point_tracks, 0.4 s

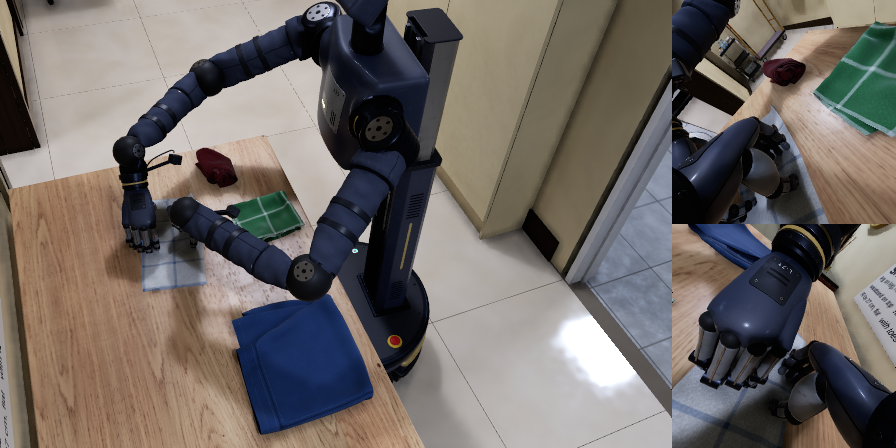R -444 37 1589, -1 68 73, 23 71 -66, 37, tips 15 18 124, 21 70 125, 4 70 125, -12 71 121, -28 72 109. L -353 26 1607, -13 65 75, 22 75 -62, 36, tips 14 -19 125, 21 -71 125, 4 -70 125, -12 -69 122, -27 -75 110. Base. Camera 2046, 6 -67 -74
0: (142.7, 203.5, 1.502)
1: (152.3, 229.9, 1.608)
2: (153.2, 246.9, 1.570)
3: (0.015, 0.018, 0.124)
4: (0.021, 0.070, 0.125)
5: (0.004, 0.070, 0.125)
6: (-0.012, 0.071, 0.121)
7: (-0.028, 0.072, 0.109)
10: (190.1, 200.3, 1.518)
11: (192.9, 242.1, 1.590)
12: (191.0, 224.8, 1.625)
13: (0.014, -0.019, 0.125)
14: (0.021, -0.071, 0.125)
15: (0.004, -0.070, 0.125)
16: (-0.012, -0.069, 0.122)
17: (-0.027, -0.075, 0.110)
base: (0.000, 0.000, 0.000)

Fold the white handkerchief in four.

0: (142.7, 204.4, 1.504)
1: (152.5, 232.4, 1.606)
2: (153.2, 246.0, 1.576)
3: (0.015, 0.024, 0.124)
4: (0.021, 0.063, 0.125)
5: (0.004, 0.064, 0.125)
6: (-0.012, 0.065, 0.121)
7: (-0.028, 0.064, 0.109)
10: (189.9, 201.1, 1.520)
11: (192.6, 240.6, 1.597)
12: (191.1, 227.3, 1.623)
13: (0.015, -0.027, 0.124)
14: (0.021, -0.065, 0.125)
15: (0.004, -0.062, 0.125)
16: (-0.012, -0.059, 0.122)
17: (-0.028, -0.070, 0.110)
